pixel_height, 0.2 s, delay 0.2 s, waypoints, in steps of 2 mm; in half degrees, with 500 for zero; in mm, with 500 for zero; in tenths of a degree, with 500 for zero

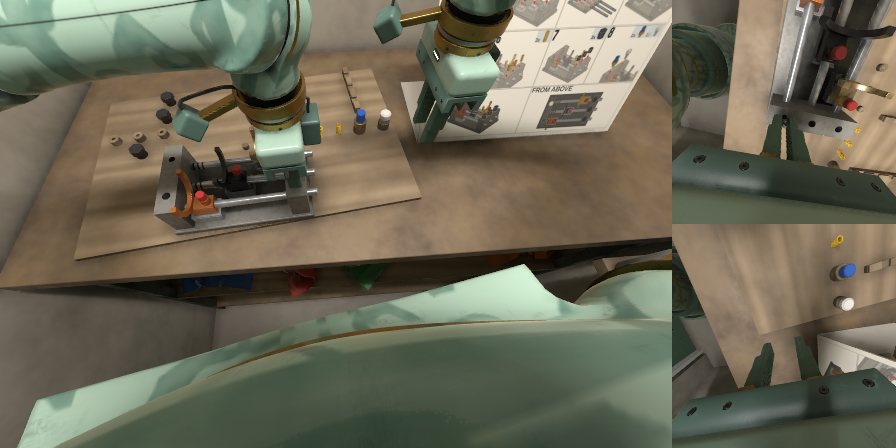R 138 284 294, -1 100 0, -15 0 99, 30. L -64 310 217, 0 100 0, -15 0 99, 8. Base. Camera 1252, 0 91 41, 100 0 0

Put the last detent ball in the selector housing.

R424124484501500501500 L294177467499501500492 B500500500
